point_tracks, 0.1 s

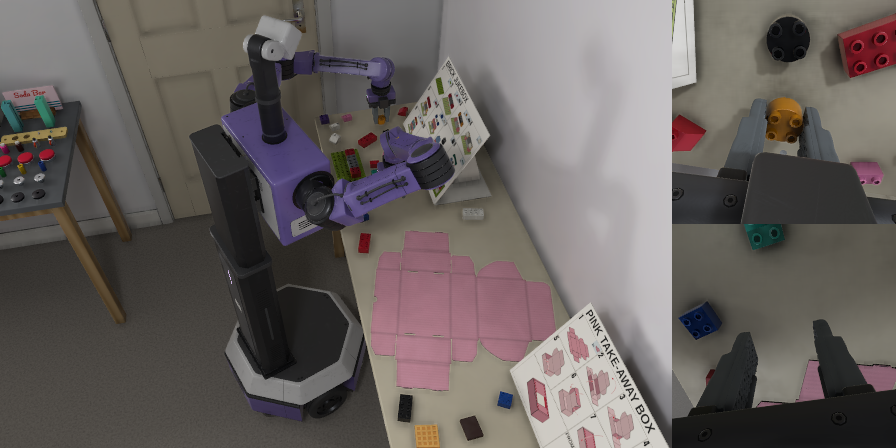R 178 -92 1940, 5 66 75, 98 -17 8, 48. L 163 -381 2269, 6 66 74, -98 18 -8, 30. Base. Camera 1479, -5 -67 -74
0: (393.3, 164.6, 1.850)
1: (381.7, 194.9, 1.937)
2: (403.4, 191.3, 1.943)
10: (380.0, 90.0, 2.180)
11: (373.3, 118.4, 2.267)
12: (386.8, 116.2, 2.271)
base: (0.000, 0.000, 0.000)

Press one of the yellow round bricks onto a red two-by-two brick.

0: (393.1, 164.5, 1.850)
1: (381.6, 194.9, 1.937)
2: (403.3, 191.3, 1.942)
10: (370.9, 94.2, 2.137)
11: (368.5, 122.4, 2.225)
12: (374.0, 121.5, 2.227)
